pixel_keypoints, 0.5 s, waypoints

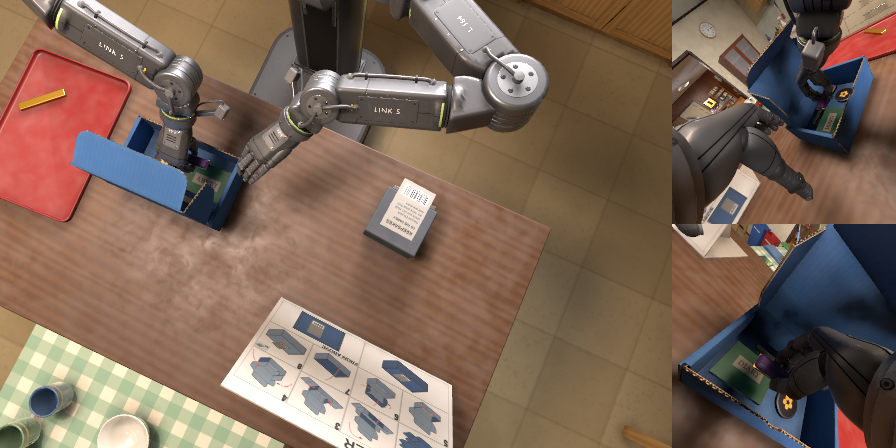R -304 -134 966, -1 12 99, -40 91 -12, 14, tips 12 24 105, 21 50 105, 5 51 105, -8 35 47, -18 34 43. L -140 -130 895, -18 23 96, 83 -48 27, 81, tips 13 11 103, 18 -88 104, 4 -89 105, -10 -90 102, -24 -87 86. Base. Camera 1047, 1 -13 -99

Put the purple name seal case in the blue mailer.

R355408583373423572369436574t504529488i496485494m500487494r500500500l500501499 L430359500t500500500i501499499m500501500r500500500l500499499 B500500500
